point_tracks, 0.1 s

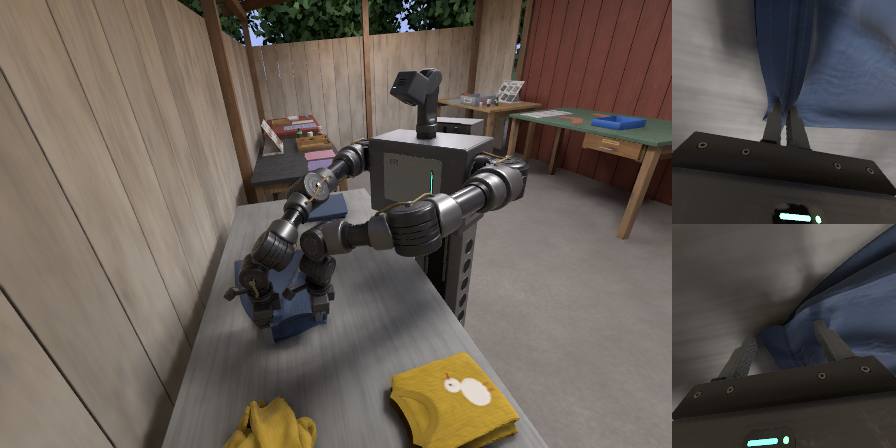R -190 298 900, 8 86 50, -20 -48 85, 80. L -53 272 938, -3 80 60, -19 -60 78, 8. Base. Camera 680, -9 -89 -45
0: (260.7, 296.0, 0.840)
1: (269.2, 341.1, 0.858)
2: (268.6, 314.3, 0.943)
10: (317.0, 287.1, 0.866)
11: (316.5, 310.4, 0.949)
12: (317.9, 318.2, 0.927)
base: (0.000, 0.000, 0.000)

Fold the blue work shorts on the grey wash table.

0: (261.0, 297.3, 0.842)
1: (269.4, 342.3, 0.860)
2: (268.8, 315.5, 0.945)
10: (317.0, 287.3, 0.866)
11: (316.6, 310.9, 0.948)
12: (317.8, 317.9, 0.928)
